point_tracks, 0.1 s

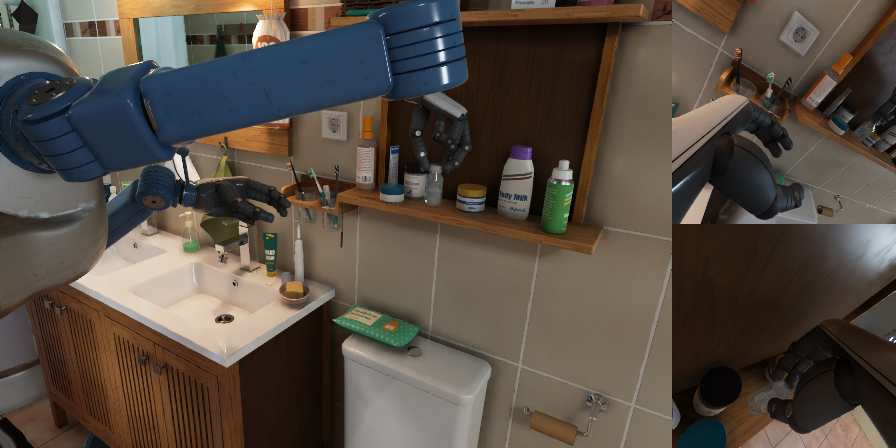R 231 -142 1095, -1 94 33, 100 2 0, 24, tips 21 43 177, 34 88 178, 8 89 178, -15 61 79, -31 60 72. L -148 -30 1139, 87 44 -20, -35 31 -88, 54, tips 21 -29 176, 34 -104 178, 9 -104 178, -14 -57 94, -30 -56 84. Camera 1544, 1 -94 -33
0: (439.4, 108.9, 1.055)
1: (425.4, 161.7, 1.095)
2: (444.3, 162.1, 1.095)
3: (0.021, 0.043, 0.177)
4: (0.034, 0.088, 0.178)
5: (0.008, 0.089, 0.178)
6: (-0.015, 0.061, 0.079)
7: (-0.031, 0.060, 0.072)
10: (232.2, 189.0, 1.162)
11: (266.2, 214.8, 1.106)
12: (280.6, 206.2, 1.171)
13: (0.021, -0.029, 0.176)
14: (0.034, -0.104, 0.178)
15: (0.009, -0.104, 0.178)
16: (-0.014, -0.057, 0.094)
17: (-0.030, -0.056, 0.084)

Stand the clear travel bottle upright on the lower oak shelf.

0: (439.4, 109.1, 1.055)
1: (428.7, 161.9, 1.095)
2: (440.9, 162.1, 1.095)
3: (0.024, 0.070, 0.168)
4: (0.031, 0.073, 0.173)
5: (0.008, 0.077, 0.173)
16: (-0.014, -0.057, 0.093)
17: (-0.030, -0.056, 0.085)
